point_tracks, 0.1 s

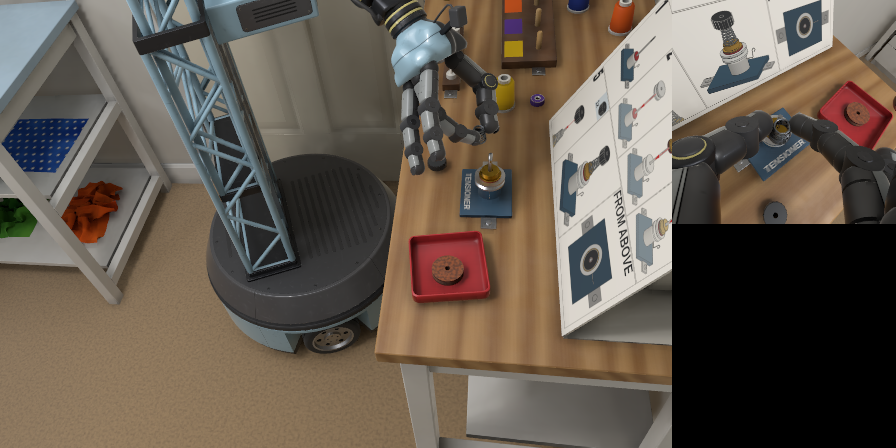R 208 -144 909, 54 84 -2, -77 49 -40, 14, tips 0 -23 176, 30 104 172, 0 15 178, -30 104 172. Camera 767, -17 -62 -76
0: (430.6, 58.7, 0.912)
1: (482.7, 121.1, 0.916)
2: (467.1, 130.8, 0.902)
3: (0.000, -0.023, 0.176)
4: (0.030, 0.104, 0.172)
5: (0.000, 0.015, 0.178)
6: (-0.030, 0.104, 0.172)

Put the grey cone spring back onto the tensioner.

0: (433.1, 61.0, 0.909)
1: (482.3, 125.4, 0.911)
2: (473.1, 131.3, 0.903)
3: (0.000, -0.019, 0.175)
4: (0.030, 0.106, 0.171)
5: (0.000, 0.010, 0.177)
6: (-0.030, 0.106, 0.170)
